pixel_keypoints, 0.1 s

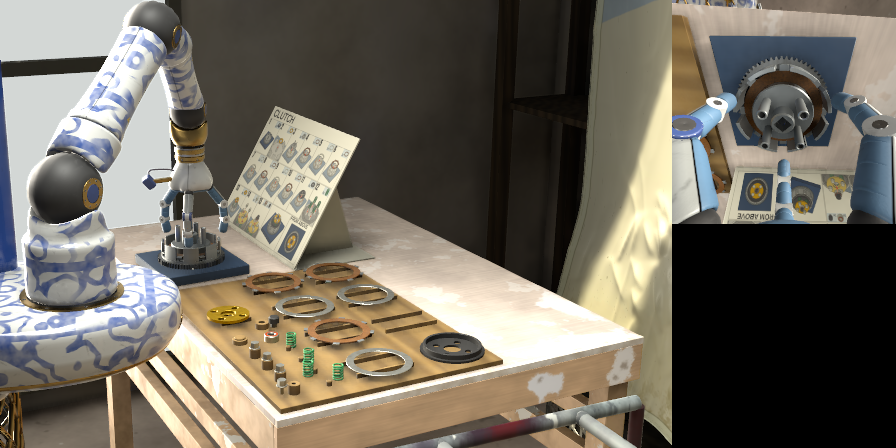R -293 14 2140, 0 96 29, -1 -29 96, 117, tips 0 -67 147, 58 33 147, -57 33 147. Base. Camera 708, 1 -96 -29

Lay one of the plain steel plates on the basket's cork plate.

R356409495354510493362480496t500499500i500500500m500500500 B500500500
